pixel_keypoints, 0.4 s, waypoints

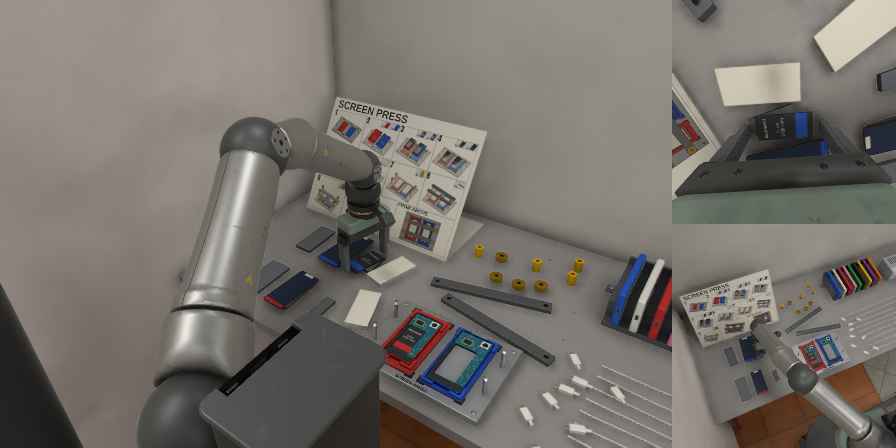R 65 74 1222, 5 84 55, -81 36 -47, 98. Camera 757, -5 -84 -55

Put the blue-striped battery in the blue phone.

R526480500544536496511560504
